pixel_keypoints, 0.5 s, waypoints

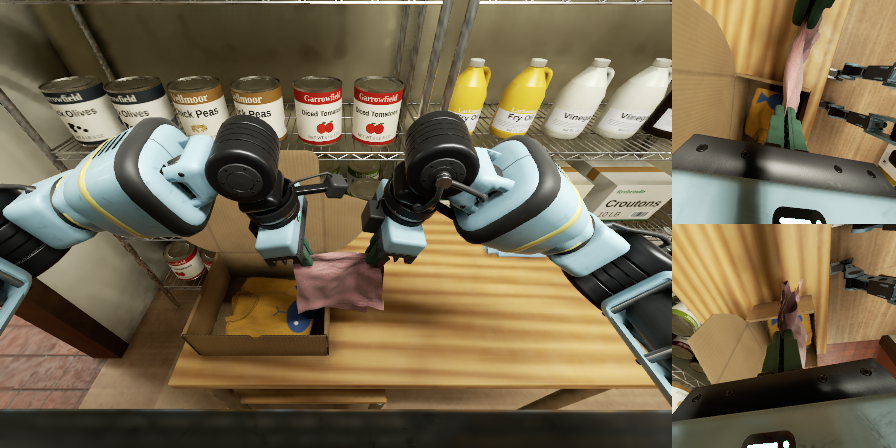R 62 52 436, -23 60 76, 0 78 -62, 3. L -51 56 438, 22 60 77, -1 79 -62, 3. Base. Head 0 44. Camera 1439, 0 -72 -69

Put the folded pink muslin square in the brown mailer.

R567476500536538497537551504 L442480500468559497471537504 B499577499 E500500
